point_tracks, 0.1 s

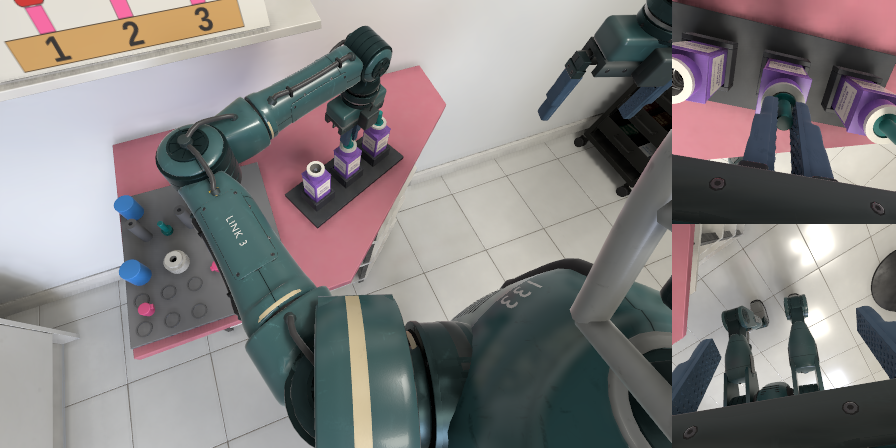R 358 -163 469, -1 44 90, 100 -3 3, 110. L 27 -186 704, -10 36 93, 74 -60 31, 12. Base. Camera 705, 1 -44 -90
0: (664.8, 25.3, 0.361)
1: (542.9, 108.7, 0.468)
2: (632.9, 106.9, 0.471)
10: (356.8, 94.9, 0.592)
11: (353.3, 131.6, 0.709)
12: (342.4, 139.4, 0.699)
base: (0.000, 0.000, 0.000)

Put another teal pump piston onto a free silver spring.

10: (356.6, 96.6, 0.596)
11: (352.6, 133.2, 0.712)
12: (342.9, 140.2, 0.703)
